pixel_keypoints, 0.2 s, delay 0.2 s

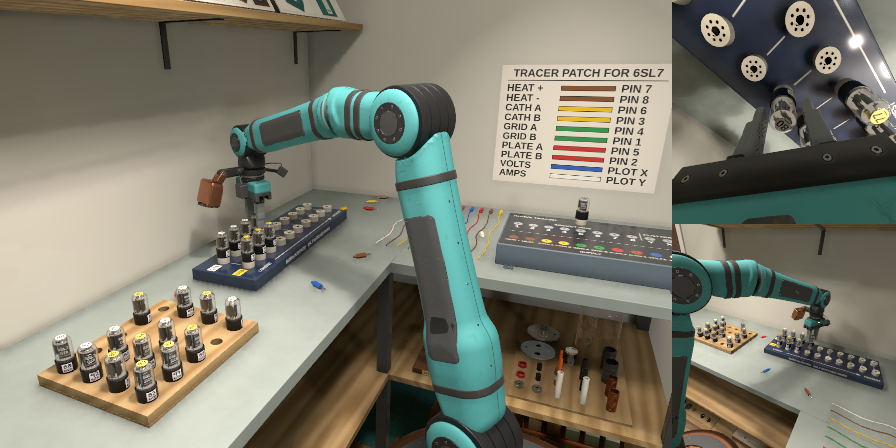R -220 -5 1333, 1 95 32, 62 25 -75, 42. Base. Camera 514, -2 -95 -33

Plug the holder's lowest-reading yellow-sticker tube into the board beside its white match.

R414404485 B500500500
